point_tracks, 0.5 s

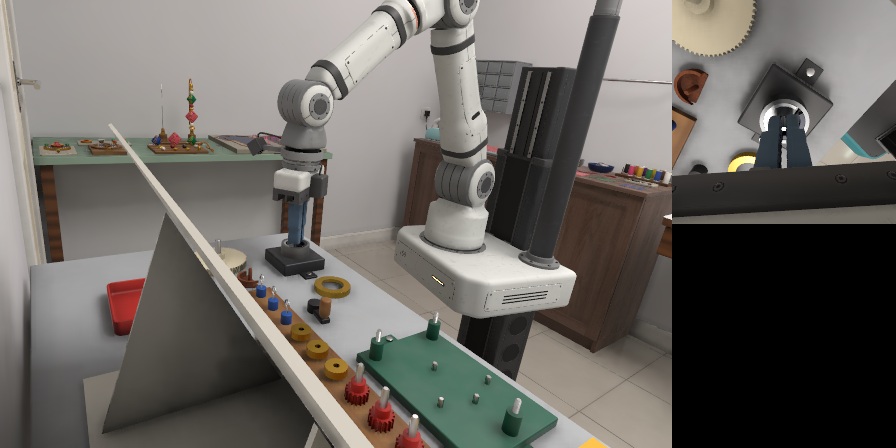R -70 20 750, -10 94 33, 31 -28 91, 5. Camera 323, 10 -94 -32
0: (300.0, 167.0, 0.710)
1: (292.3, 236.4, 0.738)
2: (297.8, 232.1, 0.761)

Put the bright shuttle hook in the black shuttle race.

0: (299.7, 167.1, 0.710)
1: (290.4, 238.0, 0.732)
2: (299.3, 230.9, 0.768)
